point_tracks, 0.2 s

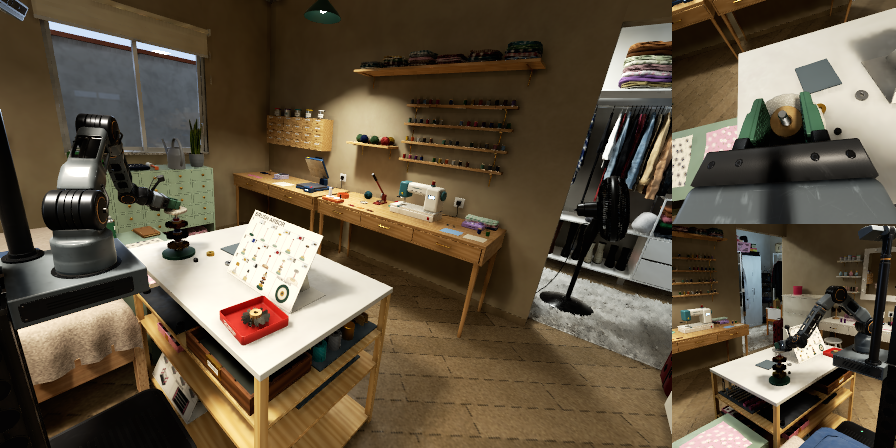R -740 -93 1385, 65 19 73, 68 28 -68, 38. Base. Camera 1428, 8 -95 -31
0: (145.4, 196.2, 1.297)
1: (172.4, 201.4, 1.405)
2: (176.4, 204.4, 1.365)
base: (0.000, 0.000, 0.000)

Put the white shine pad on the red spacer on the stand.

0: (145.7, 199.7, 1.301)
1: (173.0, 204.9, 1.406)
2: (176.3, 207.4, 1.373)
